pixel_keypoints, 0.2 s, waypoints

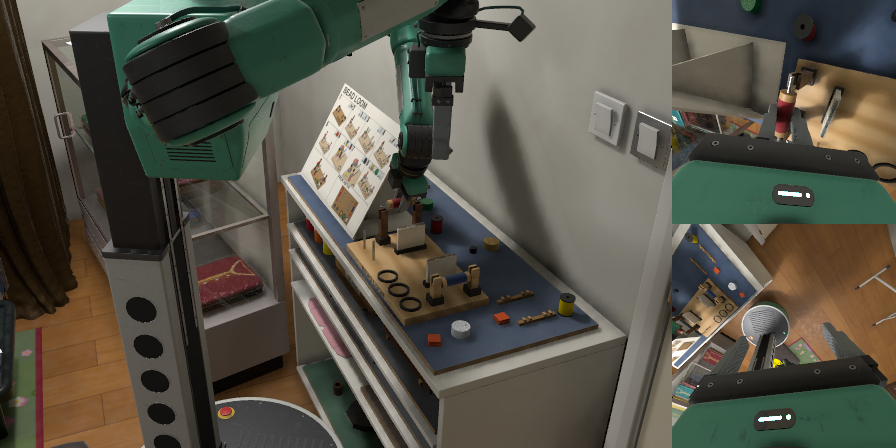R 140 -123 935, 2 87 49, -14 49 -86, 110. L 156 -53 1679, -11 60 80, 33 78 -54, 21. Base. Camera 911, -2 -87 -49

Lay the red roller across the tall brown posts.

R608228500604336500603390500 L573420501566476503562461500 B500500500
